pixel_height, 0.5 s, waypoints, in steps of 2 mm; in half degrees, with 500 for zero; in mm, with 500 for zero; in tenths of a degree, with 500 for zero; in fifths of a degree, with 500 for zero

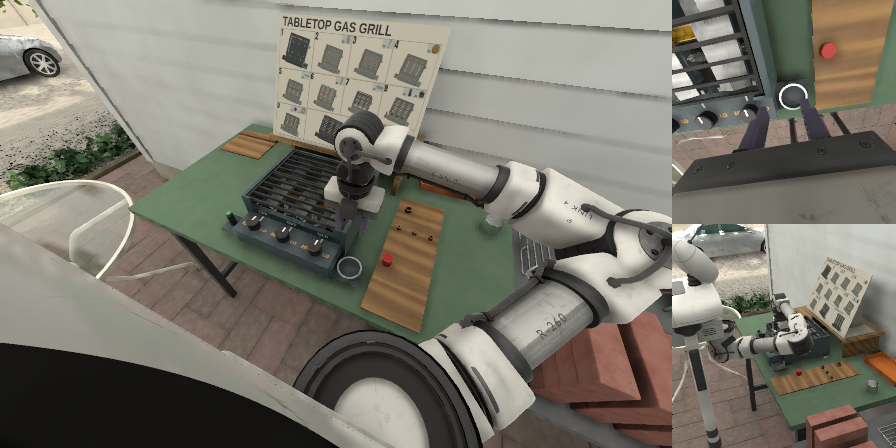R 35 407 330, -1 100 0, 93 0 -37, 44. Base. Head 24 50. Camera 1425, 0 77 64, 100 0 0

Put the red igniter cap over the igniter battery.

R386239487500398499500 B500500500
